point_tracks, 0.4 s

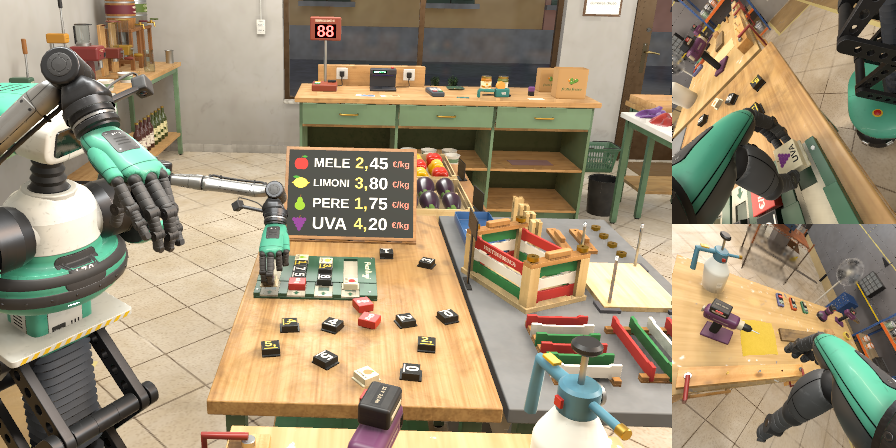R -254 6 875, -2 94 35, 82 21 -54, 96, tips 15 -12 123, 21 106 124, 4 106 125, -13 107 122, -28 104 102. L -172 139 1708, 2 94 34, 2 -34 94, 35, tips 15 -23 124, 23 -73 125, 7 -73 125, -10 -42 56, -22 -42 51. Base. Camera 775, 2 -94 -35
0: (135.5, 138.6, 0.833)
1: (115.5, 218.2, 0.906)
2: (173.3, 237.3, 0.844)
3: (0.015, -0.012, 0.123)
4: (0.021, 0.106, 0.124)
5: (0.004, 0.106, 0.125)
6: (-0.013, 0.107, 0.122)
7: (-0.028, 0.104, 0.102)
10: (266.2, 233.2, 1.667)
11: (269.9, 272.1, 1.733)
12: (267.4, 280.9, 1.682)
13: (0.015, -0.023, 0.124)
14: (0.023, -0.073, 0.125)
15: (0.007, -0.073, 0.125)
16: (-0.010, -0.042, 0.056)
17: (-0.022, -0.042, 0.051)
base: (0.000, 0.000, 0.000)

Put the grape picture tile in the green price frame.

0: (135.5, 138.7, 0.833)
1: (115.5, 218.3, 0.906)
2: (173.4, 237.4, 0.844)
10: (264.7, 239.5, 1.673)
11: (269.6, 279.2, 1.732)
12: (267.8, 285.8, 1.695)
13: (0.016, -0.042, 0.119)
14: (0.023, -0.063, 0.123)
15: (0.006, -0.063, 0.122)
16: (-0.011, -0.043, 0.056)
17: (-0.021, -0.041, 0.052)
